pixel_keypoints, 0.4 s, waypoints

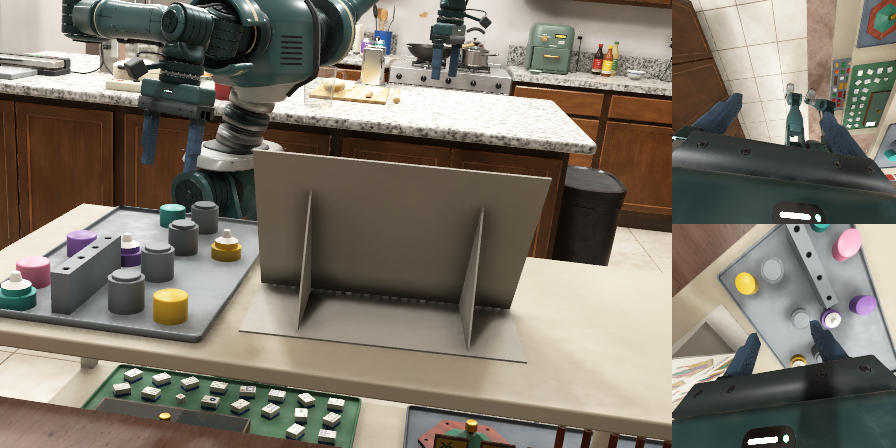R -260 -98 1205, -16 98 14, -89 -20 41, 70. L 271 -377 1935, -8 95 29, -47 22 -86, 110. Base. Camera 494, 8 -95 -29

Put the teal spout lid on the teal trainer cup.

R248293442262422438212408434 L613201500 B500500500
